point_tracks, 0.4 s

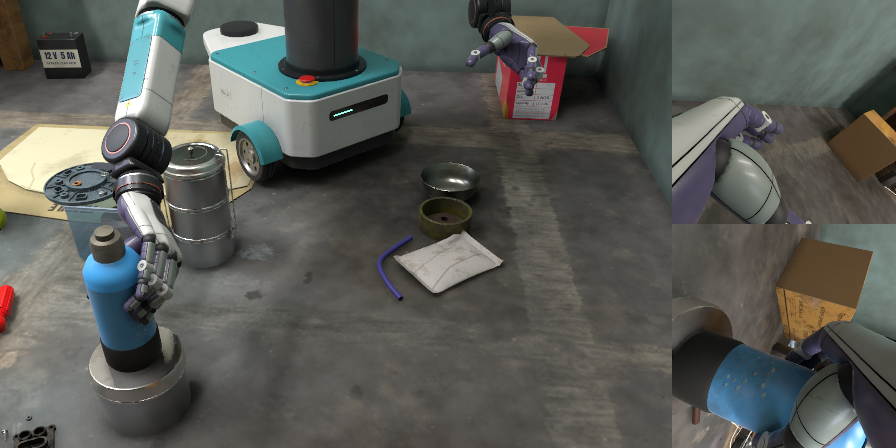R -268 99 813, -45 84 -32, 87 33 -37, 61, tips 13 6 123, 21 82 123, 4 81 123, -12 78 120, -28 94 102. L 301 -279 1175, -53 67 -52, -85 -37 38, 93, tips 15 10 122, 21 -103 119, 4 -105 123, -13 -106 119, -28 -102 98. Camera 716, -1 -84 -55
0: (172.4, 221.6, 0.851)
1: (98.4, 289.7, 0.828)
2: (146.7, 313.6, 0.798)
3: (0.013, 0.006, 0.123)
4: (0.021, 0.082, 0.123)
5: (0.004, 0.081, 0.123)
6: (-0.012, 0.078, 0.120)
7: (-0.028, 0.094, 0.102)
10: (525.4, 34.8, 1.237)
11: (471.9, 60.5, 1.196)
12: (530.8, 78.2, 1.154)
13: (0.015, 0.010, 0.122)
14: (0.021, -0.103, 0.119)
15: (0.004, -0.105, 0.123)
16: (-0.013, -0.106, 0.119)
17: (-0.028, -0.102, 0.098)

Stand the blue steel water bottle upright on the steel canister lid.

0: (175.0, 222.0, 0.851)
1: (105.4, 292.3, 0.825)
2: (144.9, 311.8, 0.801)
3: (0.015, 0.042, 0.114)
4: (0.020, 0.054, 0.118)
5: (0.005, 0.069, 0.120)
6: (-0.012, 0.071, 0.119)
10: (525.7, 34.5, 1.238)
11: (472.3, 60.2, 1.197)
12: (531.2, 77.8, 1.155)
